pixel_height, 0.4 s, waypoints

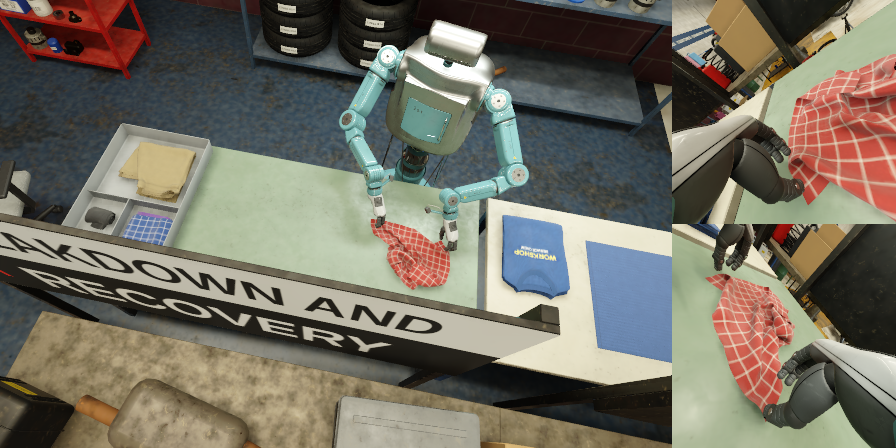R 259 1532 833, 0 100 -3, 20 -3 -98, 40, tips 15 19 124, 21 74 125, 4 74 125. L 548 1532 721, 1 100 -3, -33 3 94, 37, tips 15 -21 124, 21 -73 125, 4 -73 125. Base. Camera 1585, 4 89 46, 100 -5 0

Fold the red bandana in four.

R376219037501500500499t500500500i500500500m500500500 L440240034500500500499t500500500i500500500m500500500 B500500500
